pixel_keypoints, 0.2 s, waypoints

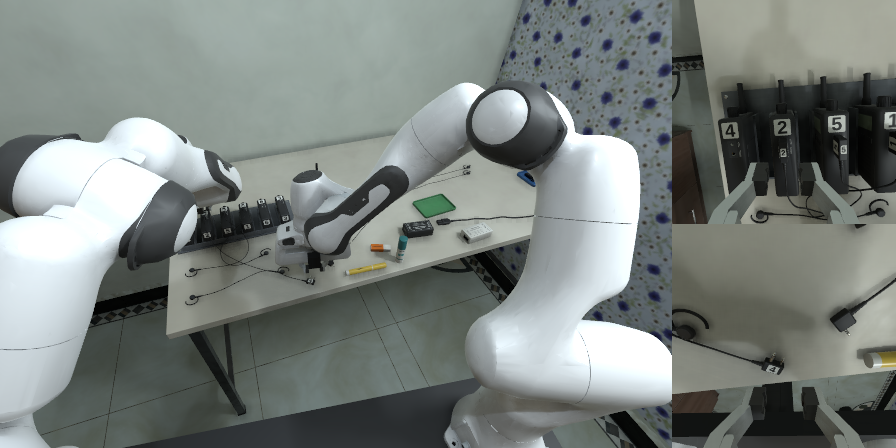R -60 121 904, 2 82 58, 99 -9 10, 30. L -413 -50 1005, -10 50 86, 97 -15 20, 26. Camera 760, 0 -73 -69

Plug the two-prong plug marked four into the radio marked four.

R475505489467557493485557486 L348424396366456414350454416
